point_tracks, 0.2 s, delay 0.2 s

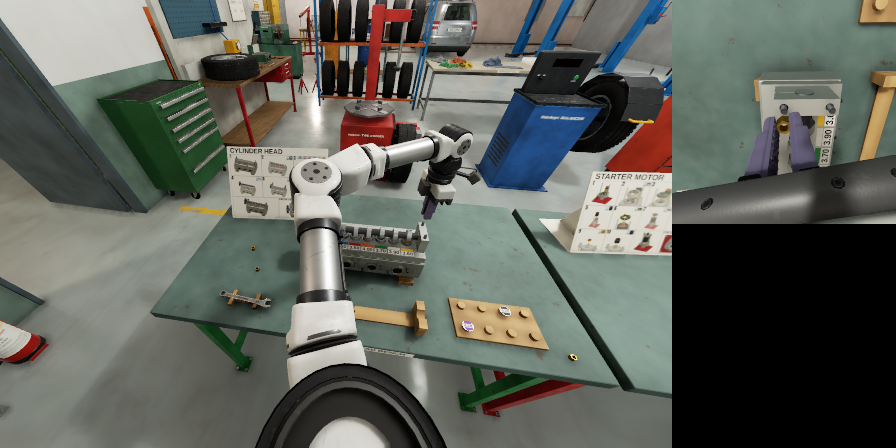R 277 -33 684, 0 73 68, 8 68 -73, 12. Base. Camera 1475, 0 -72 -69
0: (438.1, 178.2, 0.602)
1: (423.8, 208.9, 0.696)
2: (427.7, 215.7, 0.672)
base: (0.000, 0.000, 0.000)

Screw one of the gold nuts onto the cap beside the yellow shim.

0: (437.6, 179.7, 0.605)
1: (423.9, 211.3, 0.695)
2: (426.8, 215.6, 0.680)
